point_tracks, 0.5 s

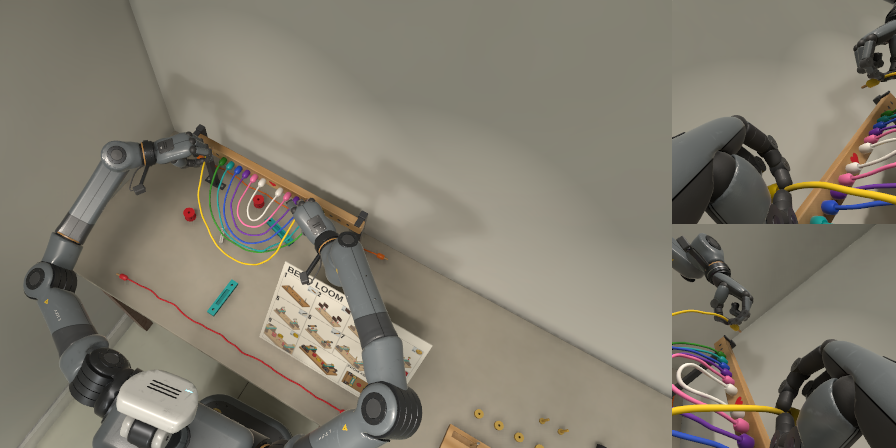R -92 -32 1268, -23 -26 94, -44 -83 -34, 0, tips 17 37 108, 24 52 109, 6 45 63, -14 43 57. L -335 -170 1325, 59 14 79, -75 46 48, 0, tips 17 -36 108, 24 -50 109, 6 -45 64, -14 -42 56. Base. Camera 1465, 7 -45 -89
0: (307.2, 222.2, 1.156)
1: (300.4, 213.4, 1.271)
2: (296.6, 206.8, 1.265)
3: (0.017, 0.037, 0.108)
4: (0.024, 0.052, 0.109)
5: (0.006, 0.045, 0.063)
6: (-0.014, 0.043, 0.057)
10: (168.8, 146.5, 1.230)
11: (205.3, 160.2, 1.330)
12: (210.1, 156.3, 1.320)
13: (0.017, -0.036, 0.108)
14: (0.024, -0.050, 0.109)
15: (0.006, -0.045, 0.064)
16: (-0.014, -0.042, 0.056)
base: (0.000, 0.000, 0.000)

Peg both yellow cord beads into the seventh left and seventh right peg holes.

0: (325.9, 230.2, 1.203)
1: (320.3, 227.8, 1.322)
2: (316.8, 221.1, 1.318)
3: (0.019, 0.045, 0.104)
4: (0.024, 0.045, 0.105)
6: (-0.013, 0.042, 0.057)
10: (175.1, 146.6, 1.279)
11: (203.6, 166.1, 1.384)
12: (209.3, 164.0, 1.376)
13: (0.019, -0.050, 0.100)
14: (0.023, -0.037, 0.099)
16: (-0.013, -0.042, 0.057)
